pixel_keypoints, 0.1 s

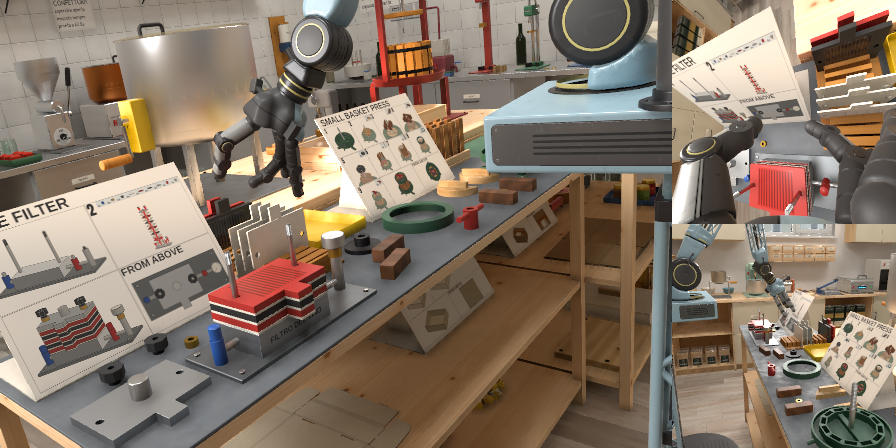R -177 -94 1114, -55 75 37, 68 15 72, 58, tips 0 -42 175, 30 125 157, 0 39 178, -30 123 159. Base. Camera 472, -13 -94 -30

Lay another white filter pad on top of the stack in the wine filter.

R435335531392415521427425523t500500500i500500500m500500500r500502498 B500500500
